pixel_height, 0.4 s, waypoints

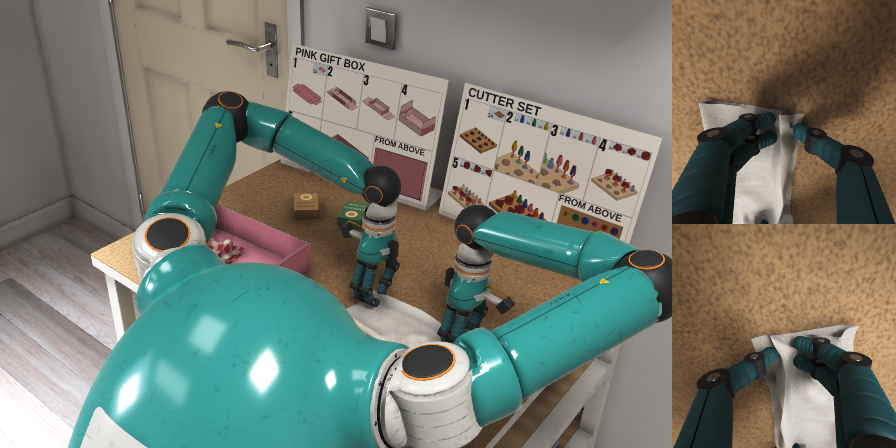R 226 880 1029, -1 100 -1, -66 -1 -75, 16, tips 0 -15 142, 12 18 145, -12 17 145. L 78 881 1164, -1 100 -1, 65 1 76, 17, tips 0 19 143, 12 -17 145, -12 -15 144. Base. Camera 897, 0 53 85, 100 0 0

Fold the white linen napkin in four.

R462339017500500500527t500484503i500512502m500511502 L375293017500500500503t500502501i500499501m500500501 B500500500
